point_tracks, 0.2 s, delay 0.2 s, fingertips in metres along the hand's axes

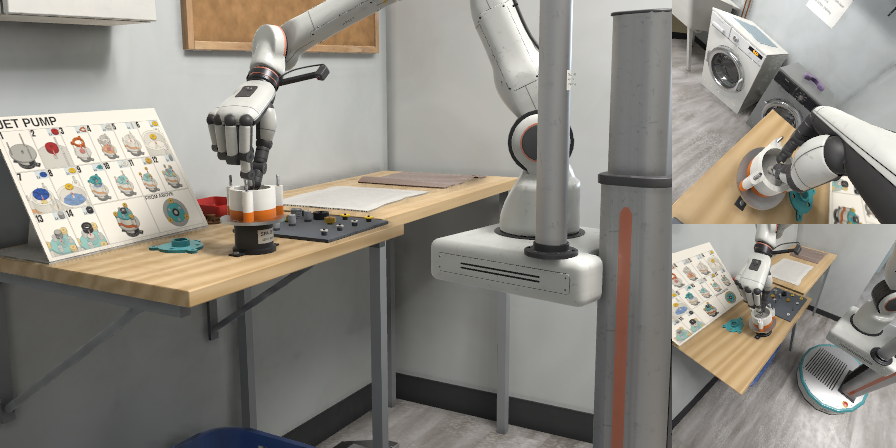R -159 -84 1540, 0 99 12, -44 11 -89, 0, tips 22 54 176, 23 77 178, 9 63 91, -14 59 82, -31 58 74. Base. Camera 1174, -2 -98 -18
0: (249.8, 114.5, 1.526)
1: (253.6, 178.1, 1.549)
2: (248.0, 178.7, 1.531)
3 thumb: (0.022, 0.054, 0.176)
4 index: (0.023, 0.077, 0.178)
5 middle: (0.009, 0.063, 0.091)
6 ring: (-0.014, 0.059, 0.082)
7 little: (-0.031, 0.058, 0.074)
base: (0.000, 0.000, 0.000)

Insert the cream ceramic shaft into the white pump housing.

0: (249.8, 116.5, 1.526)
1: (253.5, 180.1, 1.549)
2: (247.8, 180.8, 1.531)
3 thumb: (0.022, 0.059, 0.175)
4 index: (0.024, 0.073, 0.177)
5 middle: (0.009, 0.062, 0.092)
7 little: (-0.030, 0.058, 0.075)
